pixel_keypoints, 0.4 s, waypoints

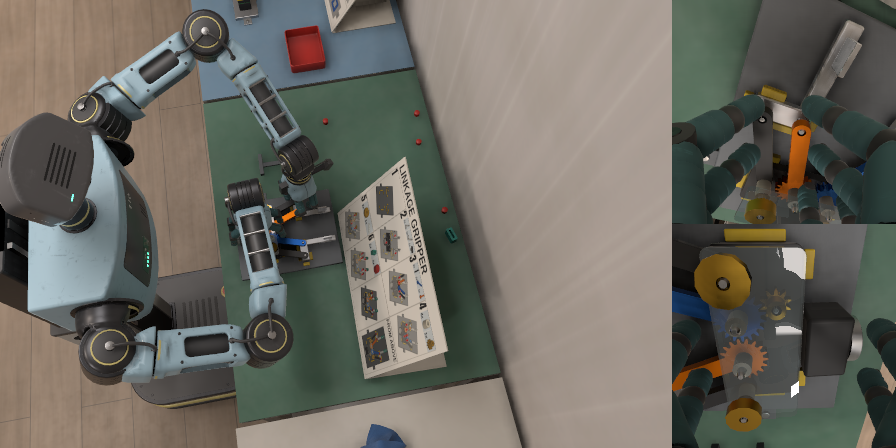R -193 17 1408, -2 34 94, -98 17 -9, 103, tips 19 -60 131, 19 59 131, -19 60 131, -19 -59 131. L -93 -58 1438, -5 41 91, 52 79 -32, 22, tips 19 19 131, 19 -20 131, -19 -24 131, -19 25 131. Base. Camera 1371, -2 -37 -93

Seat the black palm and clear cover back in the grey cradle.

R411479488444499489391512489t500500500i500501500m500501500r500500500 L468438483469478486464465483t500495499i500509498m500511499r500490499 B500500500
